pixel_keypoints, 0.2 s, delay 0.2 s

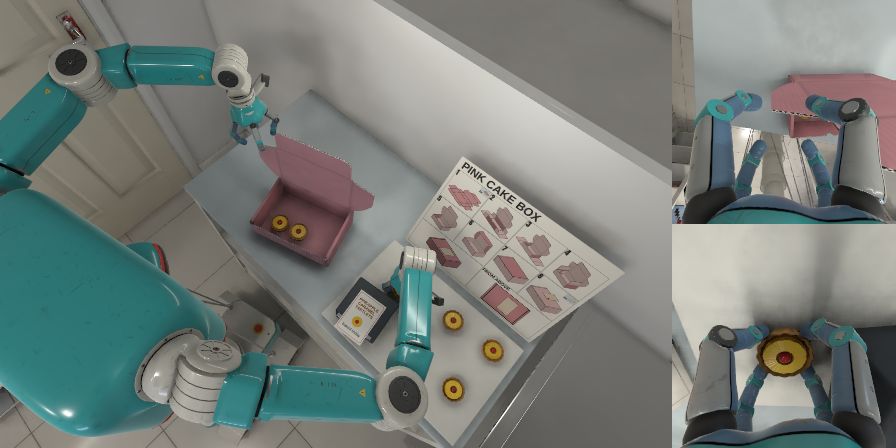R 179 176 1031, 0 42 91, -100 5 -2, 47, tips 0 -29 123, 31 0 123, 0 31 123, -30 0 123. L -199 -225 978, 9 46 88, 94 -32 7, 61, tips 0 37 123, 37 0 123, 0 -37 123, -37 0 123. Base. Camera 1886, 0 -42 -91

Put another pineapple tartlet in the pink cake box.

R573575494574594495556596495t500509497i488500496m500487496r512500496 L408316500438359500406376500t500500500i500500500m500501500r500500500 B500500500
